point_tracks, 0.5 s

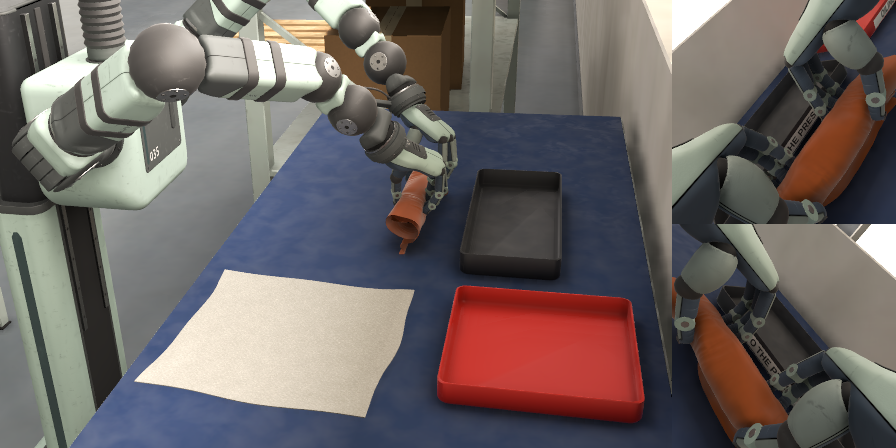R 133 -37 1323, 8 80 60, 99 -12 2, 33, tips 22 2 104, 25 50 107, 4 45 105, -11 40 103. L 151 -76 1403, -2 97 26, -84 -16 52, 33, tips 17 -7 105, 20 -54 107, 3 -50 106, -10 -46 102. Base. Camera 606, -4 -90 -43
0: (419.9, 131.1, 1.251)
1: (404.7, 200.6, 1.323)
2: (439.0, 196.6, 1.324)
3: (0.022, 0.002, 0.104)
4: (0.025, 0.050, 0.107)
5: (0.004, 0.045, 0.105)
6: (-0.011, 0.040, 0.103)
10: (432.1, 102.0, 1.372)
11: (413.6, 174.1, 1.416)
12: (443.2, 178.4, 1.389)
13: (0.017, -0.007, 0.105)
14: (0.020, -0.054, 0.107)
15: (0.003, -0.050, 0.106)
16: (-0.010, -0.046, 0.102)
base: (0.000, 0.000, 0.000)

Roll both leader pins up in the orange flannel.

0: (423.2, 130.0, 1.250)
1: (418.1, 198.4, 1.322)
2: (431.1, 196.8, 1.323)
3: (0.015, 0.033, 0.100)
4: (0.016, 0.030, 0.100)
5: (0.004, 0.037, 0.102)
6: (-0.011, 0.038, 0.102)
10: (435.7, 100.8, 1.368)
11: (426.7, 174.6, 1.404)
12: (437.9, 176.1, 1.394)
13: (0.015, -0.036, 0.099)
14: (0.017, -0.035, 0.100)
15: (0.004, -0.043, 0.102)
16: (-0.010, -0.045, 0.101)
